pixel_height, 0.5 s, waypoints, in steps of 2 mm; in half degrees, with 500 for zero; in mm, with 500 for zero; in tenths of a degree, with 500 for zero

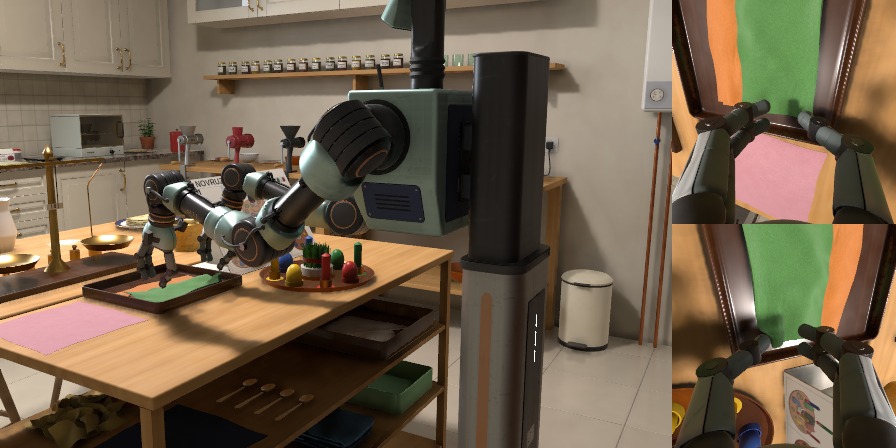R -320 393 1652, -32 94 8, -80 -32 50, 30, tips 0 -24 146, 12 23 146, -12 23 147. L -427 395 1483, -21 94 26, 80 31 -51, 30, tips 0 24 145, 12 -23 147, -12 -23 147. Base. Camera 1226, 0 18 98, 100 0 0

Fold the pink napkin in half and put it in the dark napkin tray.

R197251424509503502500t500500500i500500500m500500500 L138267423496497509501t500500501i500500500m500500500
